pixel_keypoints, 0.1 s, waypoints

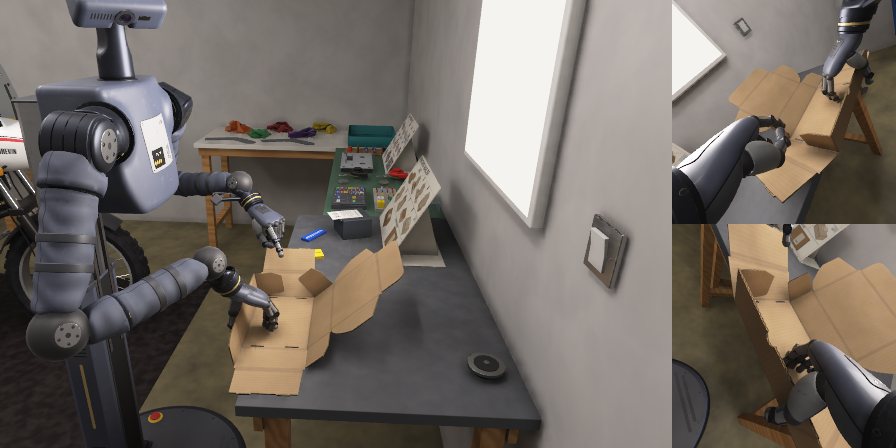R -208 250 1163, -7 94 33, 83 -13 55, 70, tips 15 4 125, 21 89 125, 4 90 125, -12 89 122, -28 91 108. L -187 77 1359, 15 97 21, -73 -4 69, 0, tips 33 -78 95, 29 -110 122, 6 -40 64, -10 -37 59, -21 -37 55. Base. Camera 1487, 2 -93 -37

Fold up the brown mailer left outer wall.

R415591504394665500431651505t500500500i500498500m501504502r500500500l500500500 L432485453433546464438548465t500501500i500500500m500499500r500499500l500501500 B500500500
